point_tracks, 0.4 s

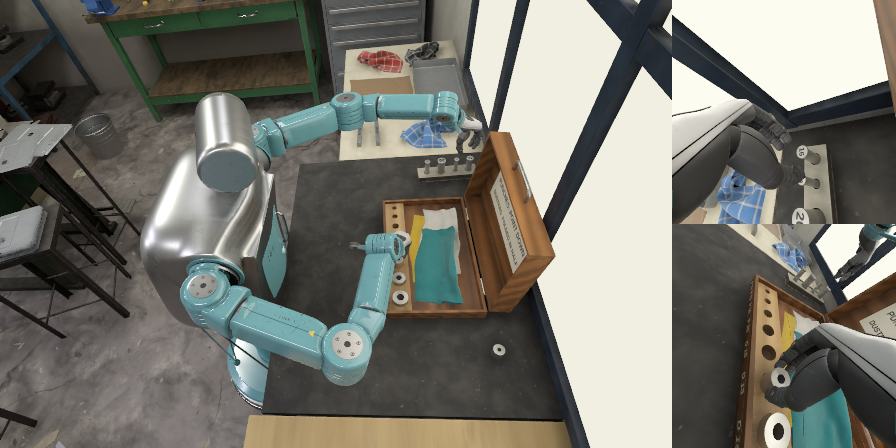R 177 100 1130, 12 63 77, 55 -69 48, 25, tips 15 26 124, 21 65 125, 4 66 125. L 426 -247 1268, 12 63 77, -85 47 -25, 36, tips 15 -21 125, 21 -72 126, 4 -72 125. Base. Camera 1005, -12 -63 -77
0: (396.5, 232.3, 1.038)
1: (392.6, 263.2, 1.120)
2: (399.9, 251.9, 1.141)
3: (0.015, 0.026, 0.124)
4: (0.021, 0.065, 0.125)
5: (0.004, 0.066, 0.125)
10: (471.5, 116.1, 1.176)
11: (459.4, 150.6, 1.261)
12: (472.5, 143.3, 1.275)
13: (0.015, -0.021, 0.125)
14: (0.021, -0.072, 0.126)
15: (0.004, -0.072, 0.125)
base: (0.000, 0.000, 0.000)

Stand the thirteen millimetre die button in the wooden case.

0: (396.5, 233.7, 1.042)
1: (393.8, 262.5, 1.127)
2: (398.7, 254.9, 1.142)
3: (0.016, 0.042, 0.120)
4: (0.021, 0.055, 0.122)
5: (0.005, 0.060, 0.123)
10: (471.5, 116.0, 1.176)
11: (459.4, 150.6, 1.261)
12: (472.5, 143.3, 1.275)
13: (0.015, -0.021, 0.124)
